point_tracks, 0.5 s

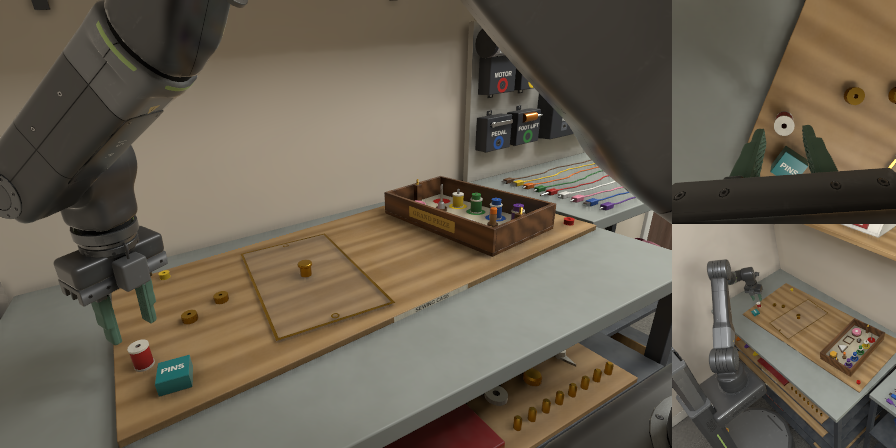R -276 134 521, -3 90 44, 52 -36 77, 40. Base. Camera 381, -9 -92 -38
0: (109.4, 244.5, 0.468)
1: (108.3, 335.3, 0.498)
2: (150.0, 310.1, 0.544)
base: (0.000, 0.000, 0.000)

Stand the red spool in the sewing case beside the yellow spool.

0: (117.2, 268.5, 0.483)
1: (115.6, 355.3, 0.513)
2: (155.7, 329.1, 0.559)
